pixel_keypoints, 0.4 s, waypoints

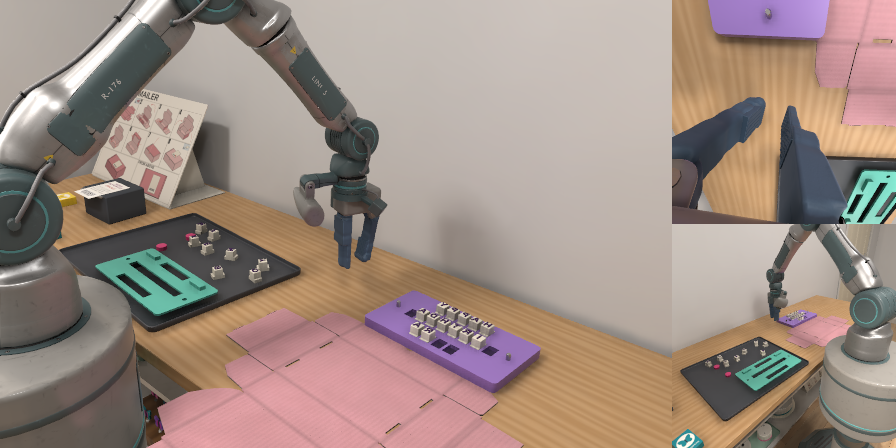R 22 71 1206, -3 93 37, -87 16 -47, 25. Base. Camera 1371, 2 -92 -38

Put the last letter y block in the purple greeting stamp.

R448450553459530548438532555 B500500500
